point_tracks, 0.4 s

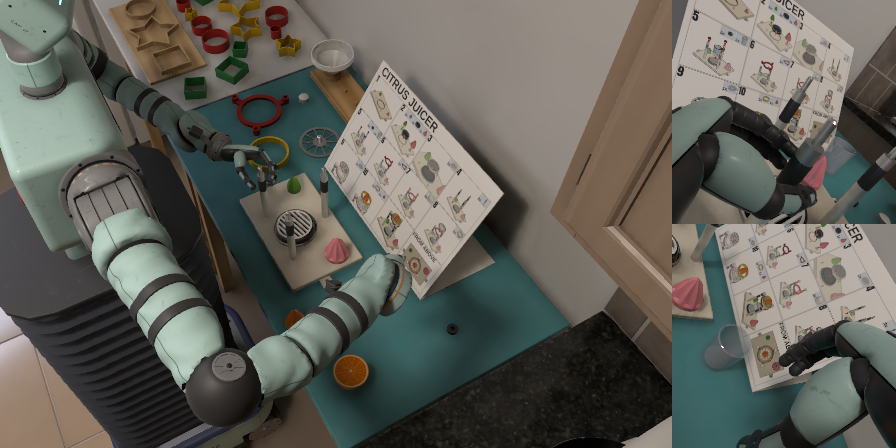R 89 115 1163, 0 59 81, 35 -76 55, 65, tips 12 0 104, 17 78 106, 4 78 105. L -158 -90 1397, 39 85 -35, -92 32 -23, 26, tips 12 -20 105, 18 -59 105, 3 -58 106. Base. Camera 1999, -1 -59 -81
0: (390.1, 250.8, 1.066)
1: (377.8, 308.5, 1.139)
2: (392.9, 269.1, 1.186)
3: (0.012, 0.000, 0.104)
4: (0.017, 0.078, 0.106)
5: (0.004, 0.078, 0.105)
10: (241.0, 135.1, 1.439)
11: (249.9, 184.1, 1.391)
12: (270.5, 177.4, 1.402)
13: (0.012, -0.020, 0.105)
14: (0.018, -0.059, 0.105)
15: (0.003, -0.058, 0.106)
base: (0.000, 0.000, 0.000)

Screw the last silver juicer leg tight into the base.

0: (390.0, 250.7, 1.065)
1: (377.8, 308.4, 1.139)
2: (392.9, 269.2, 1.186)
3: (0.013, 0.000, 0.104)
5: (0.004, 0.079, 0.106)
10: (240.8, 134.8, 1.438)
11: (253.6, 182.6, 1.393)
12: (267.3, 178.0, 1.400)
13: (0.013, -0.027, 0.105)
14: (0.018, -0.053, 0.105)
15: (0.003, -0.051, 0.105)
